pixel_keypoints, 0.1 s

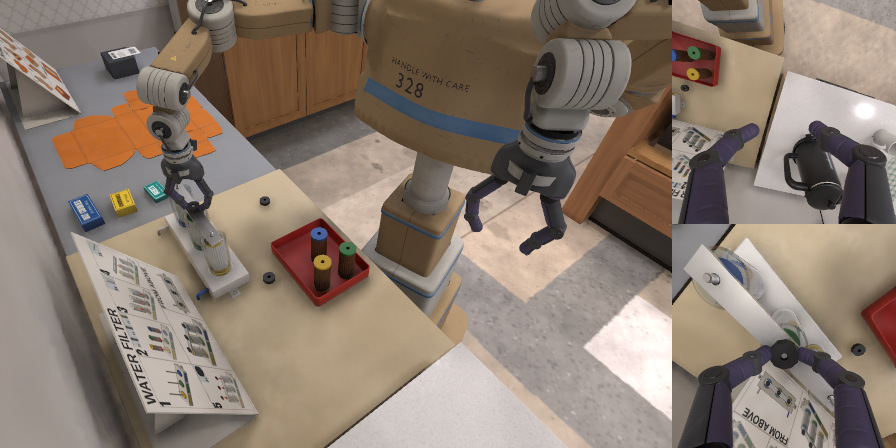R -346 -45 1014, -4 69 72, 99 11 -5, 23, tips 0 -20 145, 0 20 146. L 232 14 586, -3 69 72, 83 42 -37, 54, tips 0 35 146, 0 -35 147. Base. Camera 888, 4 -69 -72

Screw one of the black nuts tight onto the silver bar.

R346412500352467504362474496t500520492i500473488 L696413500692532499637496501t500500500i500500500 B500500500
